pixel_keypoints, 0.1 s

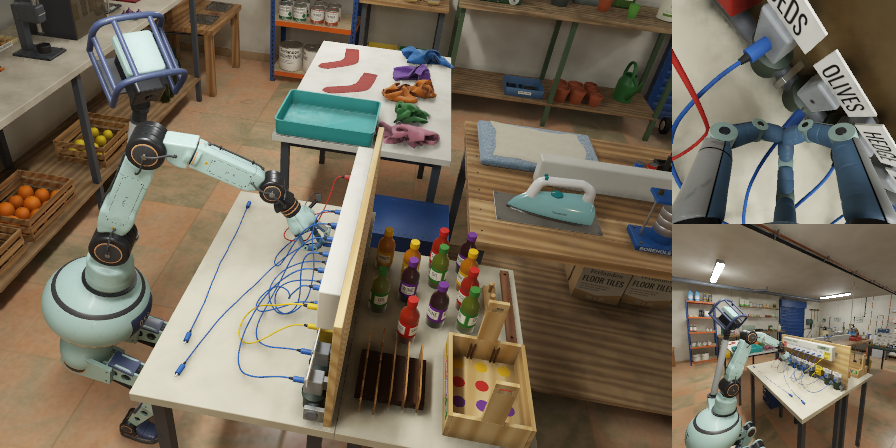R -44 61 1725, 55 66 51, 18 50 -84, 0, tips 0 -9 133, 5 3 130, -7 6 134. Base. Camera 1165, 8 -80 -60

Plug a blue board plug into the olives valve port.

R462489500484525502486532498t500513490i488493490m517488484 B500500500
